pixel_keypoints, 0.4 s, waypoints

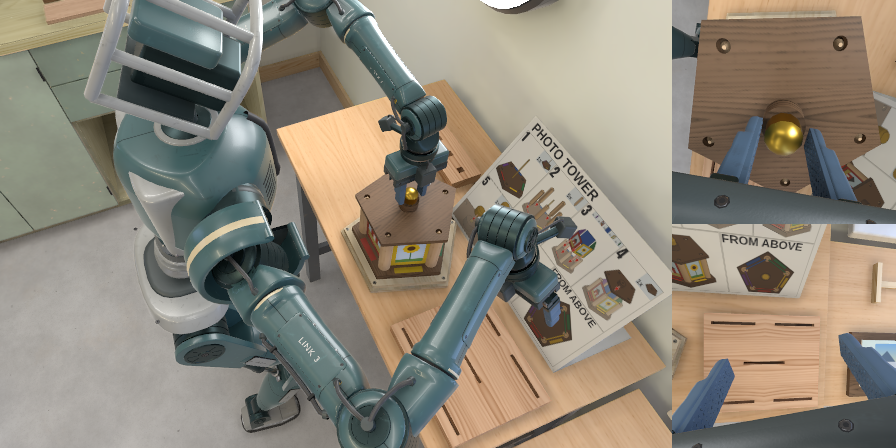R 304 119 860, 38 52 76, 58 51 -64, 96. L 150 -62 1069, 1 56 83, 90 -37 23, 40. Base. Camera 1052, -1 -56 -83

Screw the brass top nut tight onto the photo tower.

R677557500 L580393500583447498564459501
